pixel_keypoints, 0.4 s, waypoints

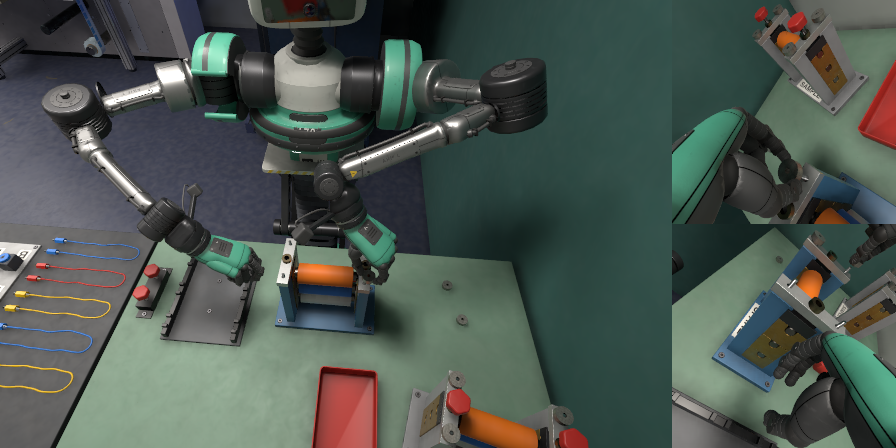R -213 110 777, -3 62 78, 100 8 -3, 34, tips 15 22 124, 24 71 125, 6 71 125, -10 40 66, -21 39 60. L 65 102 688, 0 61 79, -83 -44 34, 10, tips 15 -29 124, 16 -65 125, 6 -45 63, -10 -43 56, -22 -42 51. Base. Camera 849, 1 -62 -78

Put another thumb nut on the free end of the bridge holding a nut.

R394525500t500499500i500500500m500500500r500500500l500500500 L536523507525572502534579507t502489497i501510497m500500501r500501500l501500500 B500500500
